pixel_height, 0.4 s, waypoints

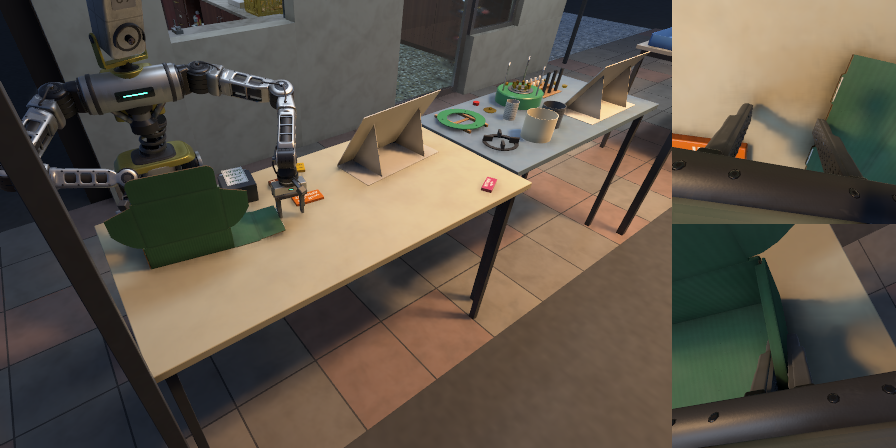R -588 838 951, 19 86 -48, -93 0 -38, 9. L -161 856 1143, 0 100 0, -92 0 -38, 67. Base. Camera 881, 0 62 78, 100 1 0

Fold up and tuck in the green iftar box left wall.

R147245037502500500491 L284204058495501511501 B500500500
